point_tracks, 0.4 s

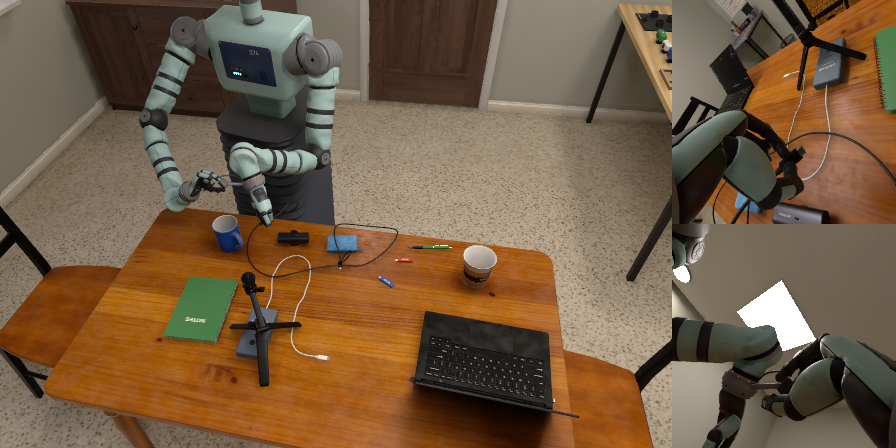R -344 -116 1483, 92 25 -31, -4 -72 -70, 10, tips 13 23 105, 13 55 106, 5 37 62. L -209 0 1472, 3 72 69, -59 -55 59, 2, tips 15 -28 91, 16 -46 91, 6 -38 53. Base. Camera 1151, -4 -72 -69
0: (186.3, 174.9, 1.520)
1: (220.5, 187.9, 1.494)
2: (218.5, 180.0, 1.472)
3: (0.013, 0.023, 0.105)
4: (0.013, 0.055, 0.106)
5: (0.005, 0.037, 0.062)
10: (258.5, 191.9, 1.389)
11: (262.3, 220.9, 1.479)
12: (266.1, 224.9, 1.466)
13: (0.015, -0.028, 0.091)
14: (0.016, -0.046, 0.091)
15: (0.006, -0.038, 0.053)
base: (0.000, 0.000, 0.000)

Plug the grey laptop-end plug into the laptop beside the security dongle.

0: (188.0, 175.2, 1.518)
1: (222.3, 188.2, 1.492)
2: (220.3, 180.3, 1.470)
3: (0.013, 0.023, 0.104)
10: (253.0, 184.0, 1.386)
11: (258.3, 213.4, 1.476)
12: (260.1, 217.6, 1.463)
13: (0.015, -0.032, 0.089)
14: (0.017, -0.043, 0.089)
